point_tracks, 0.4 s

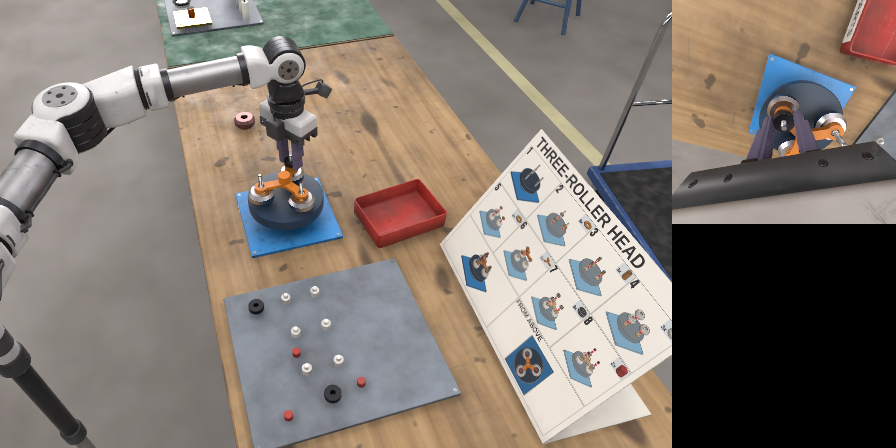R -92 -132 1139, 0 69 72, 76 47 -45, 27. Base. Camera 842, 1 -69 -72
0: (286.2, 108.8, 1.052)
1: (281.5, 153.4, 1.149)
2: (298.2, 163.0, 1.128)
base: (0.000, 0.000, 0.000)

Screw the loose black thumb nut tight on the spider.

0: (286.7, 108.9, 1.053)
1: (279.6, 151.5, 1.154)
2: (300.6, 165.0, 1.125)
